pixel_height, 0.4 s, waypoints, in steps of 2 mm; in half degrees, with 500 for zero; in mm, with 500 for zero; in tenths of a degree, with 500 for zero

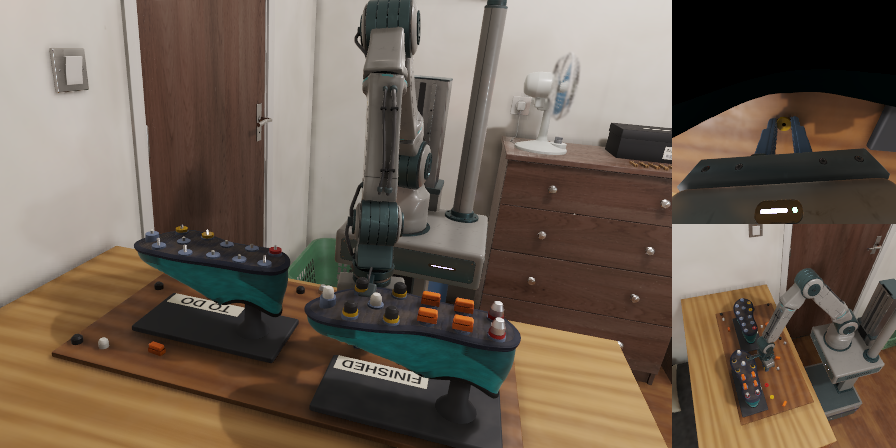R 82 490 717, 0 100 1, -100 0 8, 20. Base. Camera 1334, 2 36 93, 100 -6 0

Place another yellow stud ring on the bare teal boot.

R362324437499499500481 B500500500
